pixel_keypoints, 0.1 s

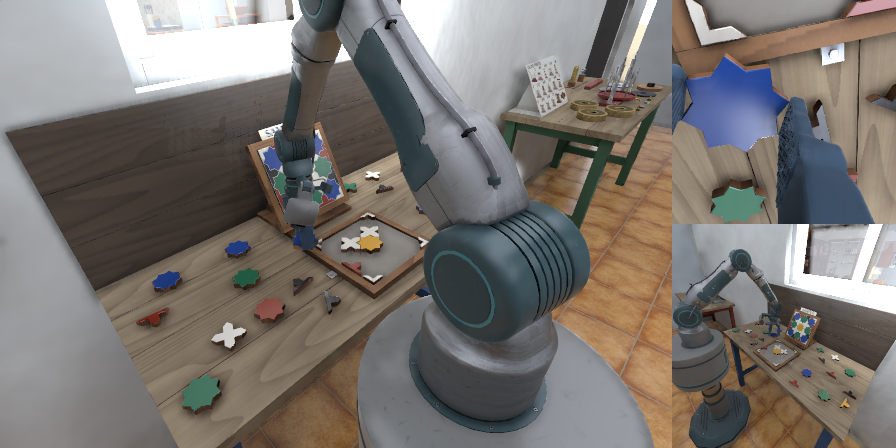R -72 49 900, 9 92 38, 27 35 -90, 64. Base. Camera 611, -4 -83 -55

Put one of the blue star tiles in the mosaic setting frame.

R482454523485512516492529529 B500500500
